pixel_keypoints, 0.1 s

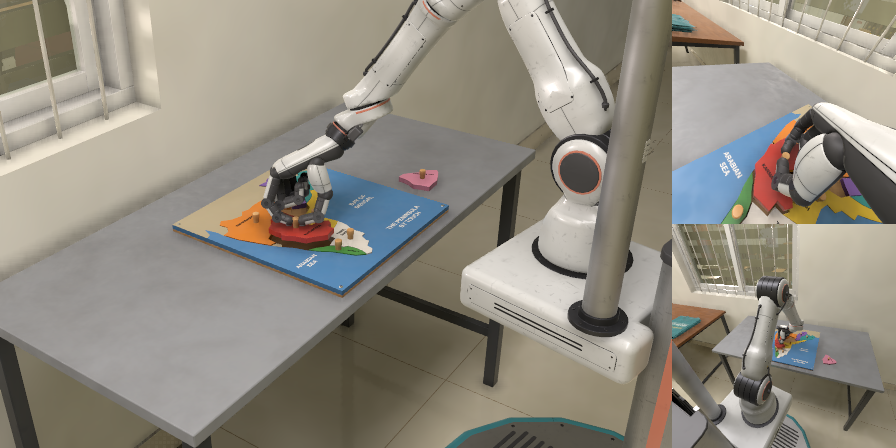R -83 5 1675, -5 98 18, -99 -7 8, 1, tips 25 50 154, 26 80 157, 9 64 89, -14 61 79, -31 59 72. Base. Camera 870, -1 -87 -49

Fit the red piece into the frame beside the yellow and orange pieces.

R461417500462504501455504500t500507498i501494497m500499500r500500500l501500500
